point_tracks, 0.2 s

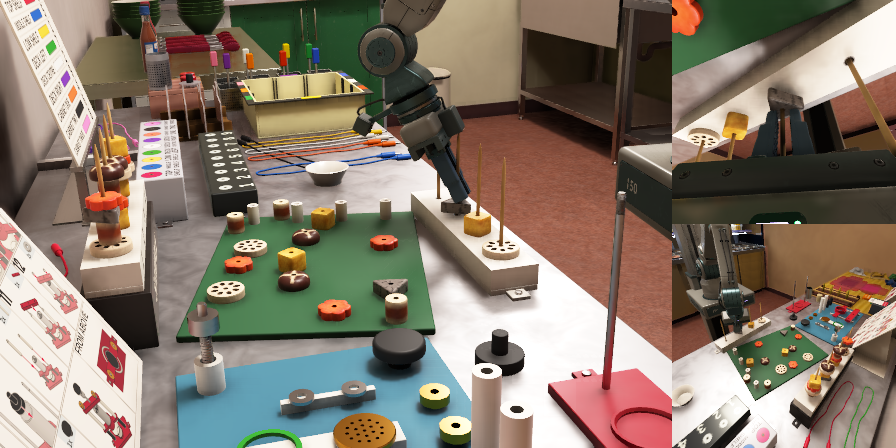R 176 -48 1107, 47 87 18, 30 -34 89, 13. Base. Camera 422, -5 -94 -35
0: (420.6, 114.2, 1.086)
1: (456.5, 192.9, 1.093)
2: (460.3, 185.9, 1.122)
base: (0.000, 0.000, 0.000)

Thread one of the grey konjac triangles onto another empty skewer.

0: (421.2, 118.8, 1.088)
1: (456.5, 197.6, 1.095)
2: (460.2, 190.5, 1.124)
